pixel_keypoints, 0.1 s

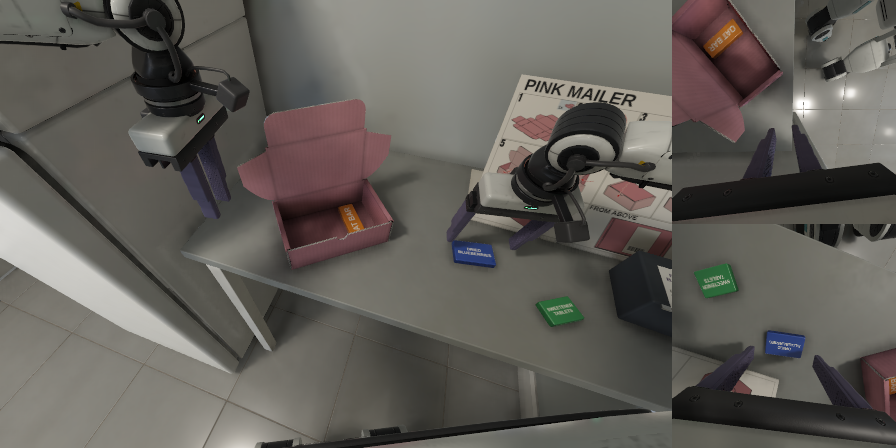R 286 27 538, 3 47 88, -99 -12 10, 108. L -198 -36 458, -5 65 76, -18 74 -64, 30. Base. Head -6 50. Camera 491, 0 -64 -77

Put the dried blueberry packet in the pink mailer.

R668491550671540541605527540 L355371500 B500500500 E500500
